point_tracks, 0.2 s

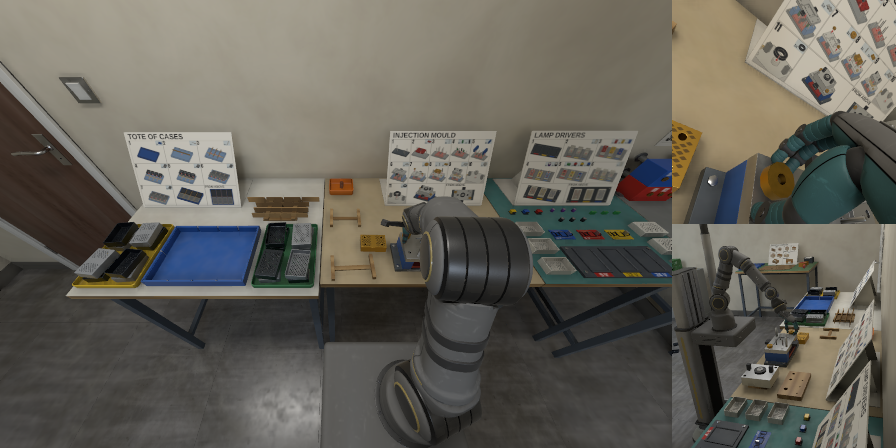R 234 39 750, -1 68 73, 44 -66 61, 35, tips 12 16 104, 20 63 105, 5 63 105. Base. Head 0 48. Camera 676, 0 -67 -74
0: (414.6, 208.5, 0.661)
1: (403.0, 240.3, 0.733)
2: (407.0, 229.1, 0.766)
3: (0.012, 0.016, 0.104)
4: (0.020, 0.063, 0.105)
5: (0.005, 0.063, 0.105)
base: (0.000, 0.000, 0.000)
head: (0.000, 0.837)

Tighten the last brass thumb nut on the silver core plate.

0: (415.4, 207.9, 0.660)
1: (405.9, 240.2, 0.730)
2: (405.5, 227.8, 0.766)
3: (0.012, 0.015, 0.104)
5: (0.006, 0.063, 0.105)
head: (0.002, 0.839)
